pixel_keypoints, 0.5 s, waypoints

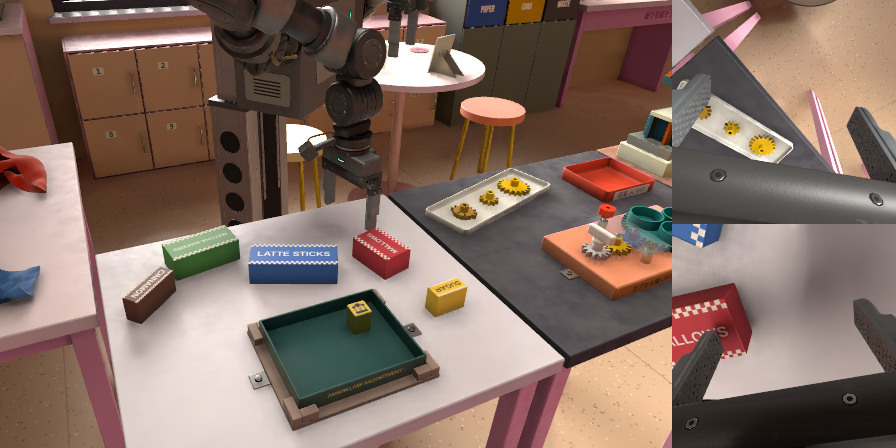R 25 -27 998, -2 85 53, -64 -42 65, 105. L 143 -387 1166, -3 85 53, 40 -48 78, 110. Camera 575, 3 -85 -53

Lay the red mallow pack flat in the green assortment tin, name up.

R556413446576528446527483452 L570145500574223500555242500
